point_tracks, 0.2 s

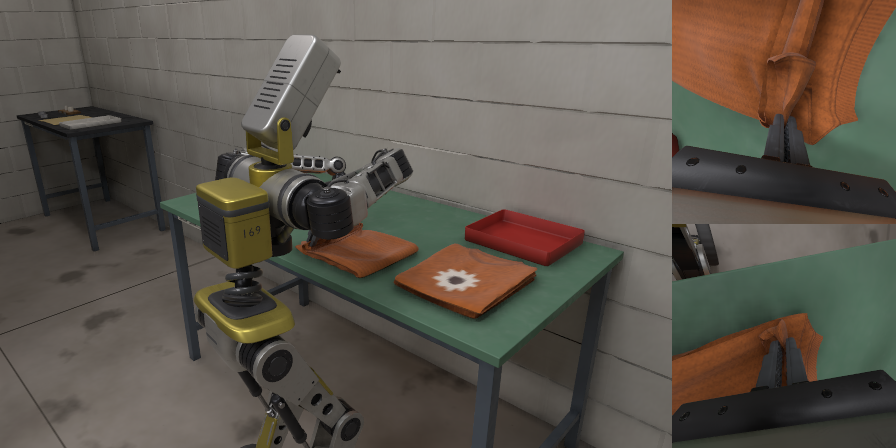R -78 56 1686, -29 73 62, -64 -63 44, 8. L 65 -5 1830, 32 95 5, -62 17 76, 3. Base. Camera 1506, -2 -93 -36
0: (320.9, 212.6, 1.612)
1: (313.5, 242.8, 1.680)
2: (308.3, 237.4, 1.692)
10: (342.6, 189.3, 1.824)
11: (351.2, 222.3, 1.839)
12: (355.5, 221.1, 1.821)
base: (0.000, 0.000, 0.000)

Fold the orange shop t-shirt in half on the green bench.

0: (320.4, 211.9, 1.613)
1: (313.7, 242.9, 1.680)
2: (306.2, 235.0, 1.697)
10: (342.6, 188.2, 1.821)
11: (348.4, 221.5, 1.847)
12: (356.0, 220.1, 1.817)
